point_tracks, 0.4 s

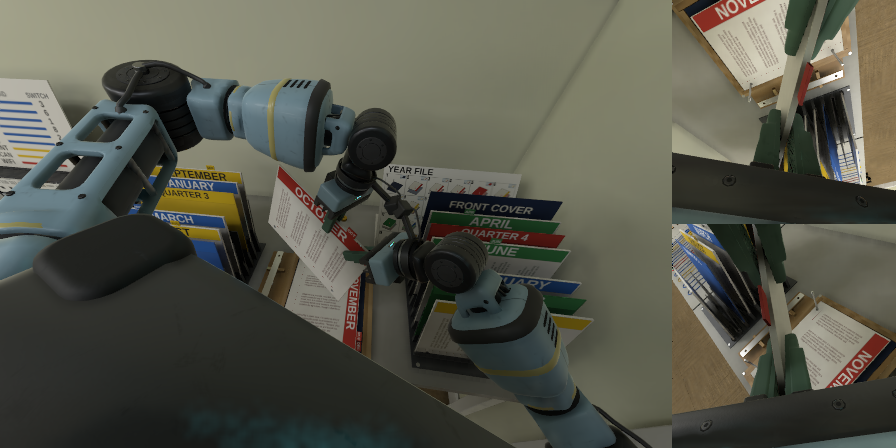R 32 62 499, -68 4 73, 66 -40 63, 5. L -11 2 506, -32 61 72, -67 40 -63, 9. Base. Head 30 45. Camera 681, 0 -71 -71
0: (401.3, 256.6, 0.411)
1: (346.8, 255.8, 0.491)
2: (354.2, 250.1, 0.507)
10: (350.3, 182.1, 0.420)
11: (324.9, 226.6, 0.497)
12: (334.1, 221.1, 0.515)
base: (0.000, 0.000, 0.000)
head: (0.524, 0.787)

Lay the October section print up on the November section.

0: (401.6, 257.7, 0.412)
1: (347.6, 256.2, 0.493)
2: (353.5, 251.5, 0.506)
10: (351.0, 180.5, 0.416)
11: (323.2, 226.6, 0.490)
12: (336.5, 218.9, 0.515)
